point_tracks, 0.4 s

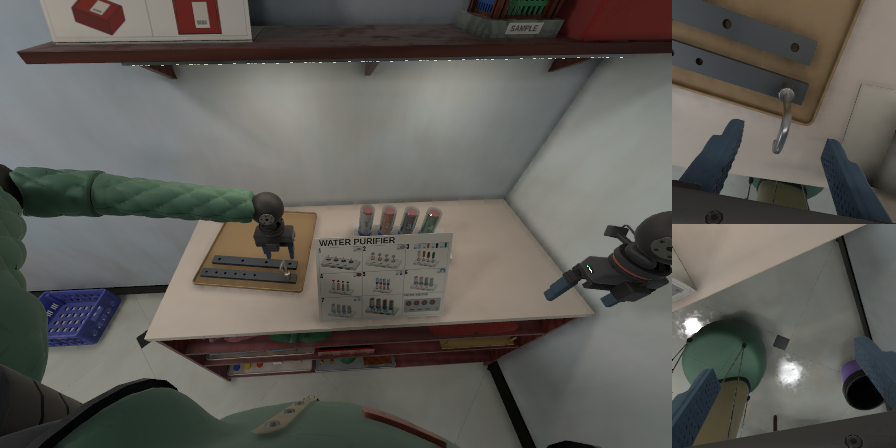R 540 163 527, 0 68 73, 99 9 -8, 110. L -181 101 776, 0 68 74, 100 0 0, 64. Base. Head 7 47. Camera 815, 0 -68 -74
0: (627.7, 267.2, 0.439)
1: (547.5, 293.3, 0.532)
2: (610.6, 299.9, 0.522)
10: (272.5, 229.7, 0.688)
11: (292.5, 253.8, 0.776)
12: (266.6, 253.9, 0.776)
base: (0.000, 0.000, 0.000)
head: (0.119, 0.821)

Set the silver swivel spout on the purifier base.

0: (627.9, 267.4, 0.438)
1: (547.6, 293.4, 0.532)
2: (610.8, 300.0, 0.521)
10: (273.1, 232.4, 0.695)
11: (286.8, 256.4, 0.783)
12: (273.2, 255.6, 0.785)
